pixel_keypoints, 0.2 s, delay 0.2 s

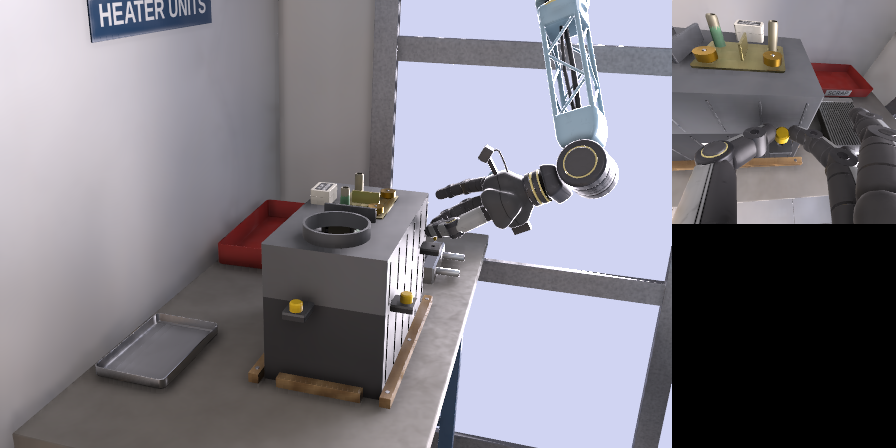R 190 0 1295, -80 32 50, 38 -37 85, 14, tips 0 -22 174, 30 94 177, 0 15 177, -30 94 177. Base. Camera 651, 2 -94 -35

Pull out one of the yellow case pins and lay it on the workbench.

R664444514607488515608482506t500505499i500499500m500492497r500500499 B500500500
